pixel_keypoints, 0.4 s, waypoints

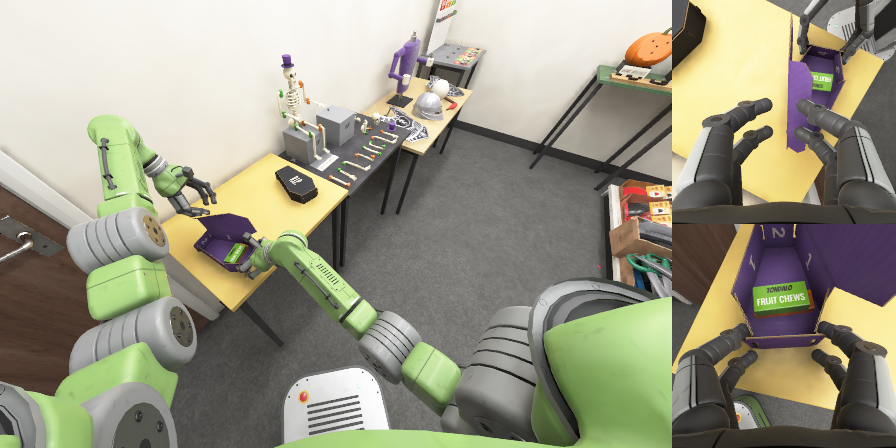R -277 117 744, -65 22 73, 40 -72 57, 74, tips 18 -46 147, 18 45 147, -18 42 147, -18 -42 147. L -406 -54 695, 38 58 72, -17 81 -56, 26, tips 19 21 146, 18 -21 146, -18 -21 146, -18 21 146. Base. Camera 1509, 0 -62 -79

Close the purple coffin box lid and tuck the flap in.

R432544500408566504424536496t500503500i500497500m500499500r500500500 L332445499363495497372477497t500500499i500500499m500500500r500500499 B500501500
